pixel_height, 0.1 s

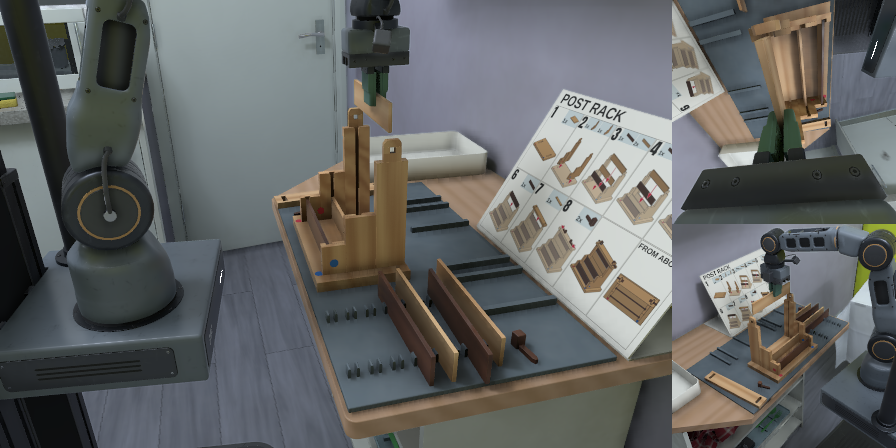R 58 170 851, 0 100 0, -98 0 -21, 5. Base. Camera 457, -1 42 91, 100 2 0

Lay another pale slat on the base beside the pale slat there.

R374096286500500500495 B500500500
